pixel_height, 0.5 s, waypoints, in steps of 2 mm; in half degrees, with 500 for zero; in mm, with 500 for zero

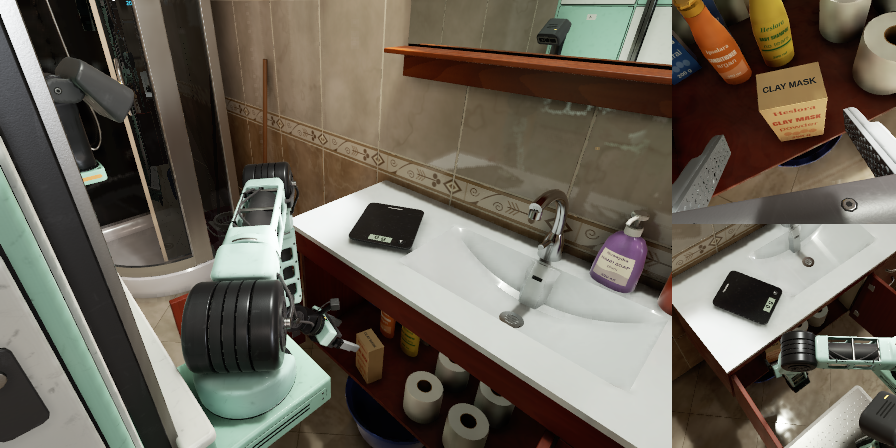R 20 838 794, 66 68 32, 44 0 -90, 98. Camera 1426, 0 51 86, 100 1 0

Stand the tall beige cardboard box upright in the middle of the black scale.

R350345272500501500500
